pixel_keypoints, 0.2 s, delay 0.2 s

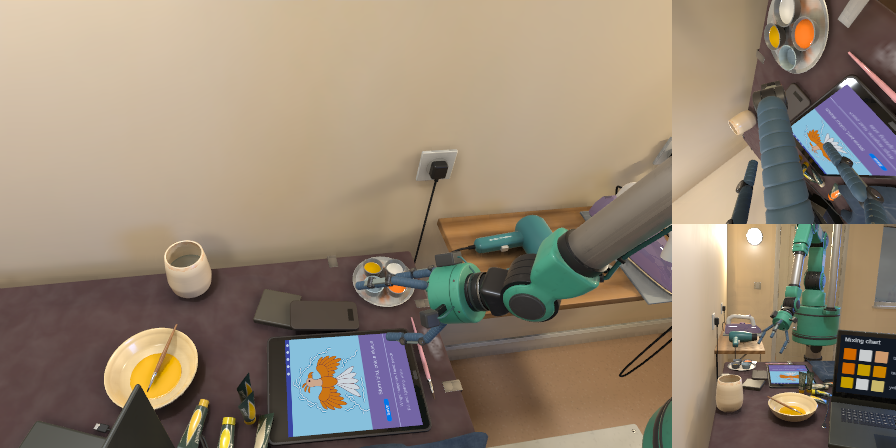R 89 148 905, -71 17 68, 67 45 59, 128. Camera 880, 5 -70 -72

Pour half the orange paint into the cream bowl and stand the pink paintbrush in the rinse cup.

R613593549548549574581625538
